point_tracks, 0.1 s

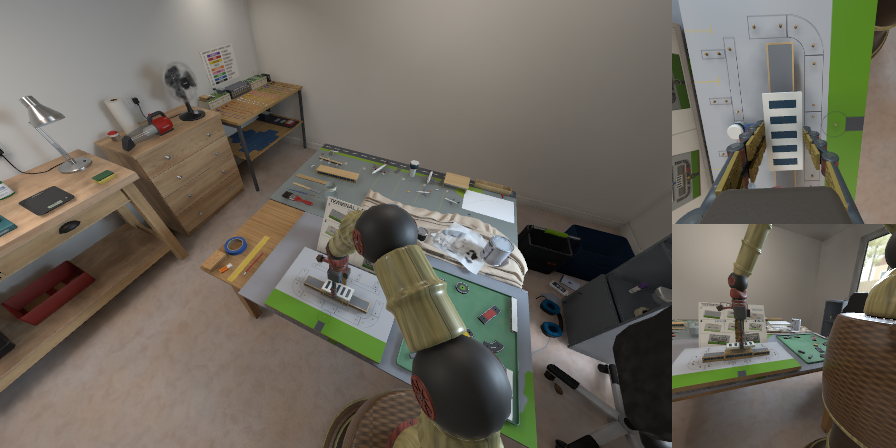R 9 274 1025, 0 68 73, -44 66 -62, 57. Base. Camera 1051, 0 -68 -74
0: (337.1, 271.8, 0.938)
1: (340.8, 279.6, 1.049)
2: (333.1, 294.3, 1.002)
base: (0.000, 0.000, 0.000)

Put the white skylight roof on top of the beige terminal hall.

0: (334.9, 271.9, 0.948)
1: (338.2, 280.5, 1.056)
2: (331.3, 293.3, 1.014)
